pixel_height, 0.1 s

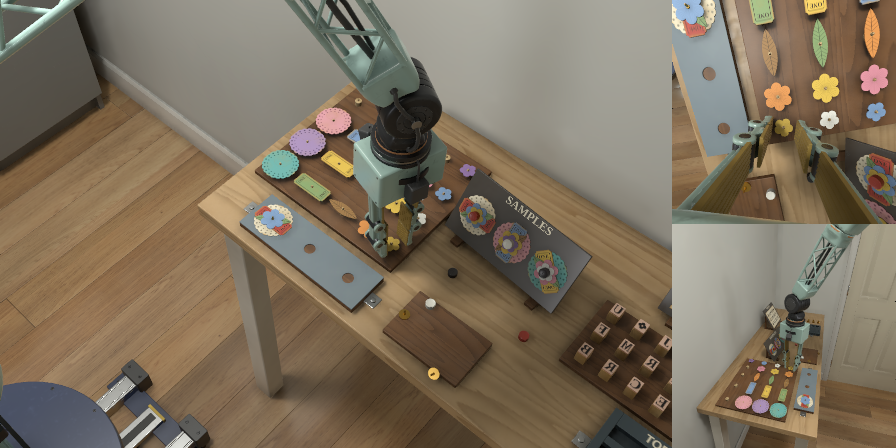R 85 1141 790, 0 100 0, 87 0 50, 37. Base. Camera 1185, -1 81 58, 100 1 0

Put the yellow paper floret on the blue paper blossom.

R392237041500500500500 B500500500
